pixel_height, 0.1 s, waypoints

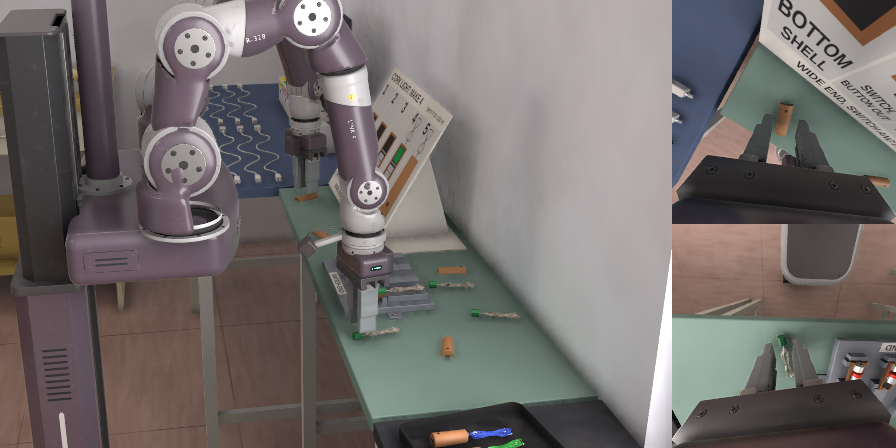R 43 689 1370, 0 100 0, -39 0 92, 25. L -63 689 2028, 1 100 0, 59 0 -81, 34. Base. Camera 722, 0 36 93, 100 0 0

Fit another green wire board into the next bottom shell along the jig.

R361323025501500500500 L305184033501500500500 B501499500
